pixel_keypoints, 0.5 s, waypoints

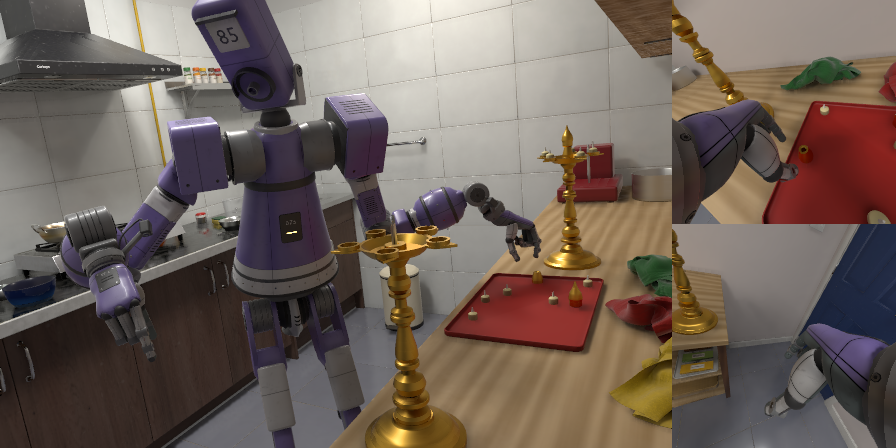R -301 192 835, 36 89 26, 32 15 -94, 52, tips 15 1 125, 15 93 126, 6 44 75, -10 40 66. L 531 87 1437, 18 98 -6, -97 17 -16, 25, tips 15 -19 124, 15 -75 125, 6 -44 74, -10 -40 66. Base. Camera 505, -12 -97 -19

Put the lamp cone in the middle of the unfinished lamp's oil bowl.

R280579500315662503314688497t500500500i500500500m500500501r500500499 L689495489689561491705558487t500500500m500500500r500500500 B500500500
